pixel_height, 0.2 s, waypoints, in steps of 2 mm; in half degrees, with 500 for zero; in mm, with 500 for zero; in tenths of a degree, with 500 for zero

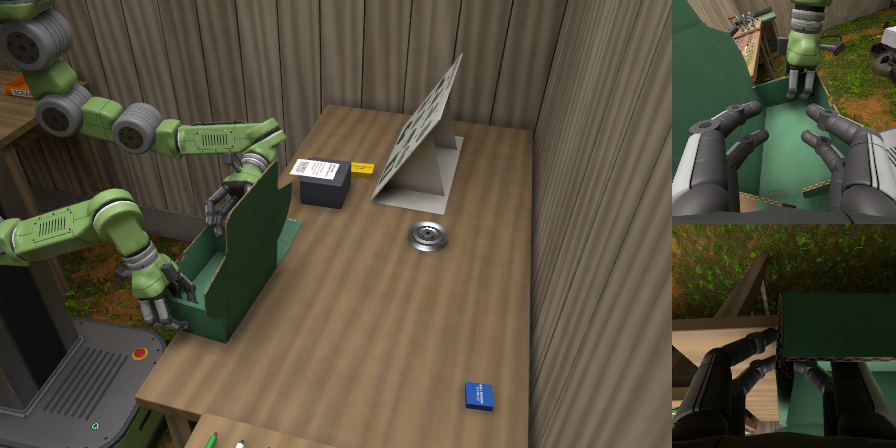R -303 831 759, 32 94 -11, 30 0 95, 10, tips 18 -13 143, 18 12 143, -18 10 143, -18 -12 143. L -227 732 928, -27 36 -89, -88 29 38, 48, tips 18 31 144, 18 -33 146, -18 -26 147, -18 30 146. Base. Camera 1640, 0 61 79, 100 0 0

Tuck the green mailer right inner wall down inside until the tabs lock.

R180319404500500500490t500503500i500496499m500494499r500509498 L218230462491511468512t500505501i500495500m500489500r500508500 B500500500
